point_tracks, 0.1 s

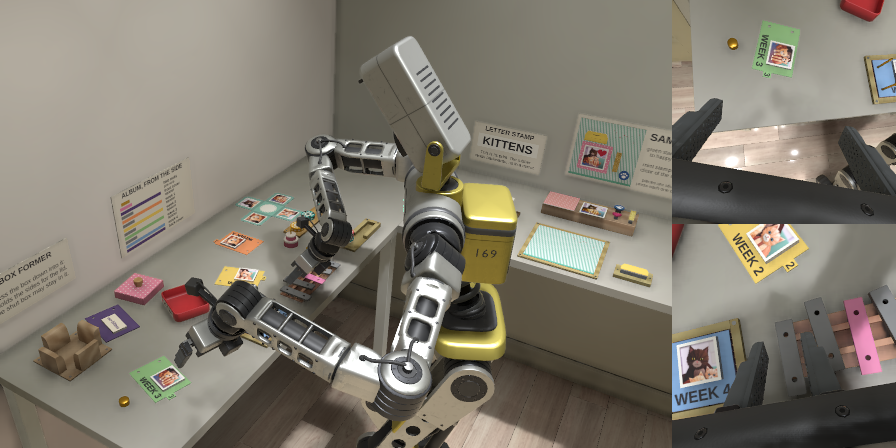R -106 134 1619, -52 55 66, 51 -42 75, 32. L -243 233 1180, -41 49 77, 73 -33 59, 110. Base. Camera 1007, 3 -86 -50
0: (317.2, 250.6, 1.540)
1: (288.6, 279.3, 1.599)
2: (299.8, 269.7, 1.638)
10: (224.1, 322.6, 1.087)
11: (235.5, 330.9, 1.219)
12: (176.7, 361.3, 1.142)
base: (0.000, 0.000, 0.000)

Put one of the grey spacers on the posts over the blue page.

0: (317.0, 258.2, 1.551)
1: (288.6, 286.5, 1.610)
2: (299.8, 276.7, 1.649)
10: (224.1, 322.6, 1.087)
11: (235.5, 330.8, 1.219)
12: (176.8, 361.3, 1.142)
